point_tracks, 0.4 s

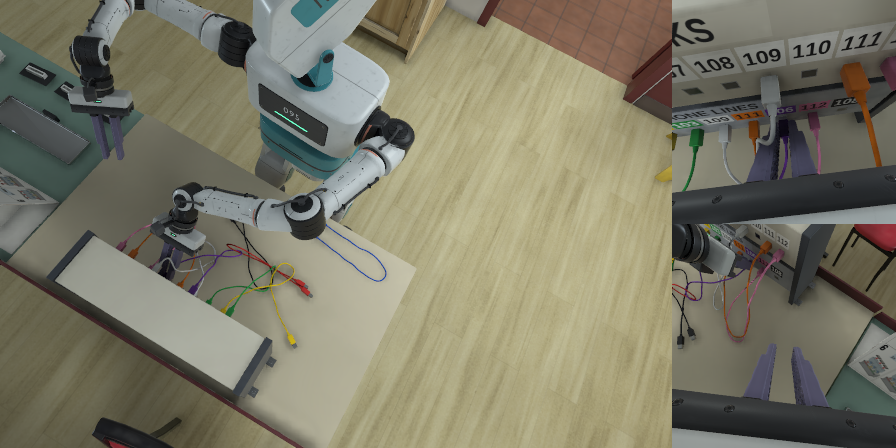R -574 -182 1153, -11 78 61, -99 -5 -12, 24. L -458 135 1207, -40 78 49, -87 -49 7, 14. Base. Camera 2099, 13 -37 -92
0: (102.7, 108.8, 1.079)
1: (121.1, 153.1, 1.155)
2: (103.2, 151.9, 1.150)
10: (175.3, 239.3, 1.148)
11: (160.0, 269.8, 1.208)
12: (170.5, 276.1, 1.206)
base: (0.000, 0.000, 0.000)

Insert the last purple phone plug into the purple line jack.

0: (102.5, 109.0, 1.080)
1: (121.0, 153.3, 1.156)
2: (103.1, 152.1, 1.150)
10: (172.4, 244.3, 1.146)
11: (158.4, 276.3, 1.203)
12: (164.7, 280.1, 1.202)
